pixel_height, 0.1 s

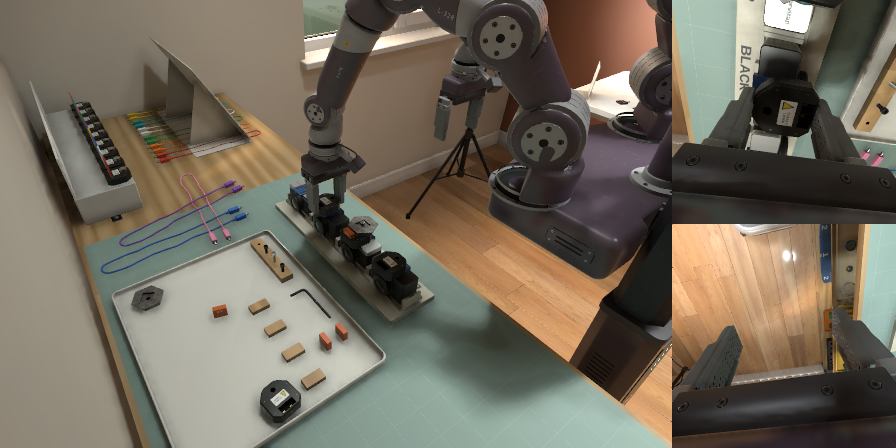R 281 437 916, 0 100 0, -82 0 -57, 94. L -20 552 783, 1 100 0, -82 1 -57, 58. Base. Camera 657, 0 62 79, 100 0 0

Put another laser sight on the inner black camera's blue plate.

R455127220 L326203098500500500490 B500500500
